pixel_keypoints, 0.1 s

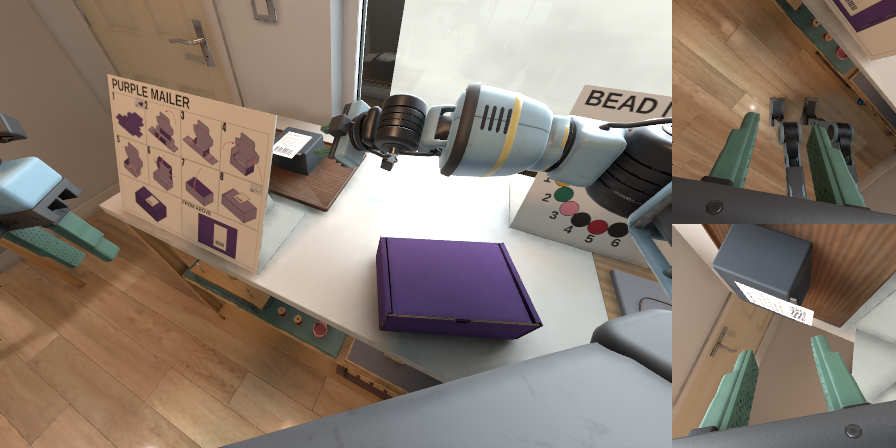R -29 -185 537, -62 -15 77, -31 95 -6, 44. L -317 37 307, 16 63 76, 98 -16 -7, 40. Base. Head -13 49. Camera 1260, 0 -65 -76

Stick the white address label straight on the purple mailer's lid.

R514369525 L135435500 B500500500
